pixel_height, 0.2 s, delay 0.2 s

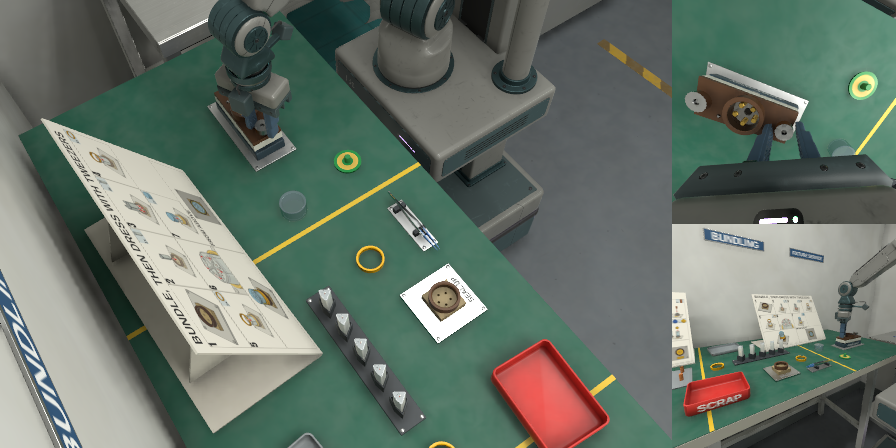R -169 911 727, 0 100 0, 87 0 -50, 32. Camera 980, -4 86 50, 100 5 0

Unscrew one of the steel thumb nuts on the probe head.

R260124069500498500488
